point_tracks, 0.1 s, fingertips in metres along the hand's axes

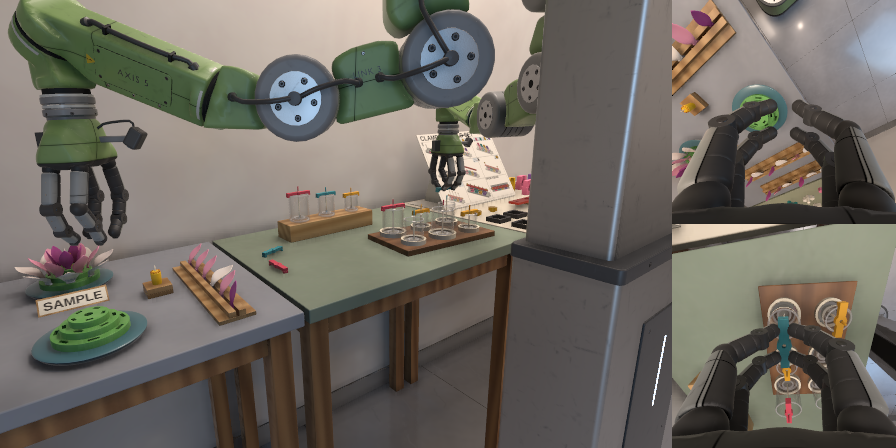R 327 -115 1218, 3 97 25, 46 21 -86, 7, tips 18 -11 146, 18 11 146, -18 12 146, -18 -11 146. L -330 10 559, 4 97 25, -5 25 -97, 16, tips 18 16 146, 18 -16 146, -18 -16 146, -18 16 146. Base. Camera 1149, -4 -97 -26
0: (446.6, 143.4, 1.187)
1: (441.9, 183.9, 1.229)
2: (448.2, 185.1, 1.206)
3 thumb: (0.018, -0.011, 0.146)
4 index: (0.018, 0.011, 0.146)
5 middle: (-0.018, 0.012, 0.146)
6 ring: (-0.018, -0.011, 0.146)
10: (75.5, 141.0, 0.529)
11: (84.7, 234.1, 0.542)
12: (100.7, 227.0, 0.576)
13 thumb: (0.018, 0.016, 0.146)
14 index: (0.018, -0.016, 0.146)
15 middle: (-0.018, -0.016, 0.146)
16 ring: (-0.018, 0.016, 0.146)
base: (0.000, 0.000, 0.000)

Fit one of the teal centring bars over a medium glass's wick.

0: (447.7, 146.0, 1.192)
1: (443.9, 186.3, 1.232)
2: (448.5, 187.2, 1.215)
3 thumb: (0.018, -0.002, 0.142)
4 index: (0.018, -0.003, 0.140)
5 middle: (-0.018, -0.002, 0.140)
6 ring: (-0.018, 0.002, 0.140)
10: (75.4, 141.3, 0.529)
11: (84.6, 234.4, 0.542)
12: (100.8, 227.2, 0.577)
